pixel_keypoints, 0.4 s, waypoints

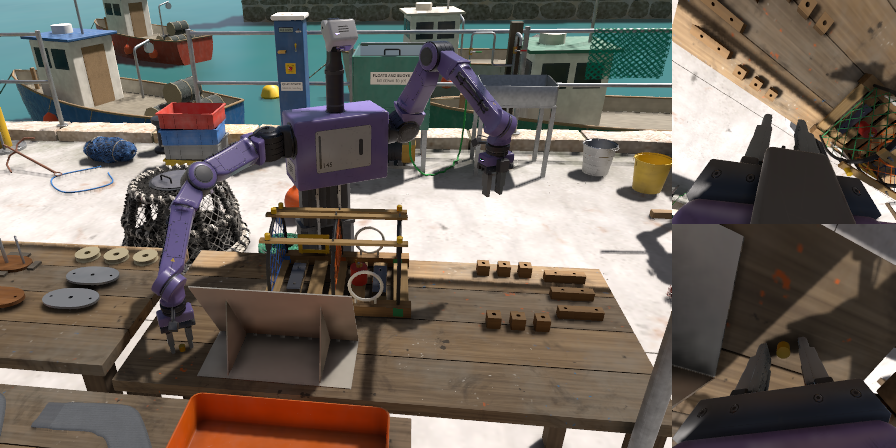R -444 348 1550, 3 89 46, -91 21 -36, 40. L 480 -102 1654, 3 88 47, -94 18 -28, 34. Base. Camera 1033, -2 -89 -46

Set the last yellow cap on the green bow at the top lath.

R339628501356675501335683501 L658394500 B500500500
